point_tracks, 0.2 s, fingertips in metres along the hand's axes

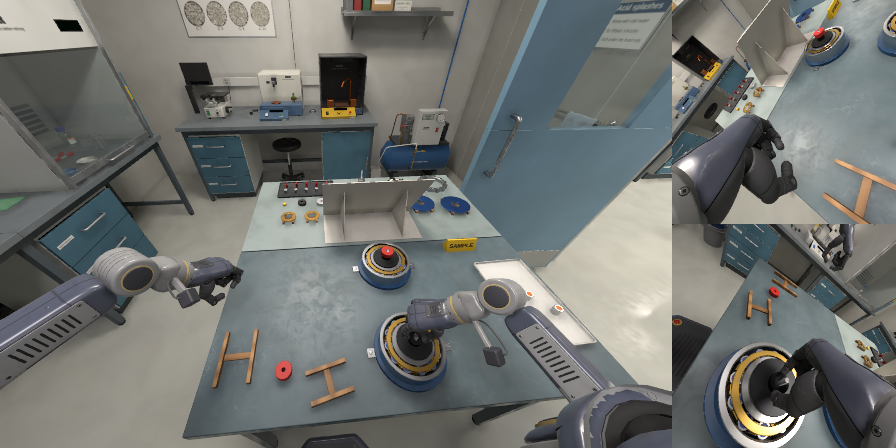R 205 290 573, 0 75 66, -98 -12 14, 15, tips 15 26 124, 15 68 125, 7 45 63, -10 43 56, -22 42 51. L -279 177 578, 0 76 65, -51 56 -65, 9, tips 18 -30 107, 18 -64 108, 6 -43 74, -10 -40 66, -21 -39 60. Base. Camera 683, 0 -76 -66
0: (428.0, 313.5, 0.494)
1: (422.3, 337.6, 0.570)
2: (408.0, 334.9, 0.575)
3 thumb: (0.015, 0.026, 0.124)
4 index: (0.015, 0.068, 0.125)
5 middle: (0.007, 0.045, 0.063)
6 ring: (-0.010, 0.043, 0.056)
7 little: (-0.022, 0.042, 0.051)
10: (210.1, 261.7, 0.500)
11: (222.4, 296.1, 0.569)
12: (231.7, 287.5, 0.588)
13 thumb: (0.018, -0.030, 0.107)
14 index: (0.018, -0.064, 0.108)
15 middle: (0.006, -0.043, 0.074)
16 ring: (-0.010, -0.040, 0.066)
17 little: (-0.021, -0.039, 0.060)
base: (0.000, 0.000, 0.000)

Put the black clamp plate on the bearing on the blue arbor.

0: (427.4, 314.5, 0.497)
1: (418.8, 337.7, 0.574)
2: (410.6, 336.2, 0.577)
3 thumb: (0.017, 0.048, 0.118)
4 index: (0.018, 0.046, 0.118)
7 little: (-0.022, 0.042, 0.050)
10: (210.0, 261.7, 0.500)
11: (222.3, 296.2, 0.569)
12: (231.6, 287.6, 0.588)
14 index: (0.018, -0.065, 0.108)
17 little: (-0.022, -0.039, 0.059)
